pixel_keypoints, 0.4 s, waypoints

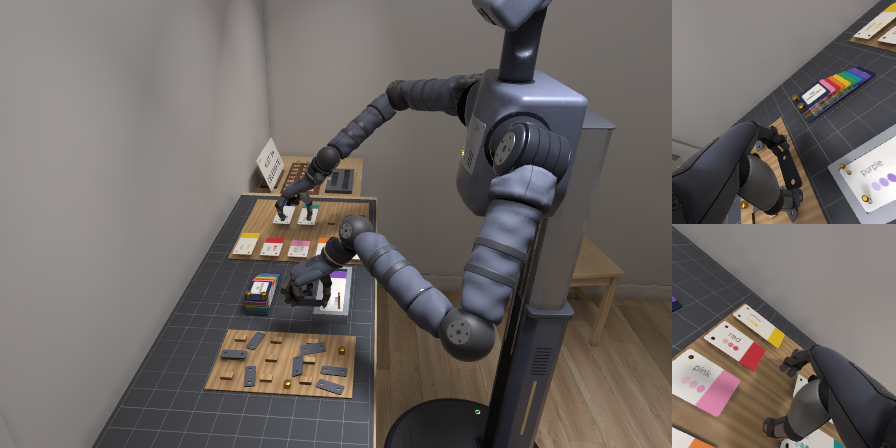R -129 -24 1580, 0 88 47, -100 -4 7, 67, tips 15 6 124, 24 88 126, 6 88 125, -10 40 66, -21 39 60. L -63 178 1150, -1 88 47, 100 5 -7, 55, tips 15 -12 124, 24 -82 126, 6 -82 125, -10 -41 60, -22 -40 54. Base. Camera 802, 0 -88 -47

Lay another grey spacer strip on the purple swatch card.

R450422554465472552438470553t500500500i500500500m500500500r500500500l501500500 L492531547504595545480594544t500496500i500502500m500503499r500500501l500500500 B500500500
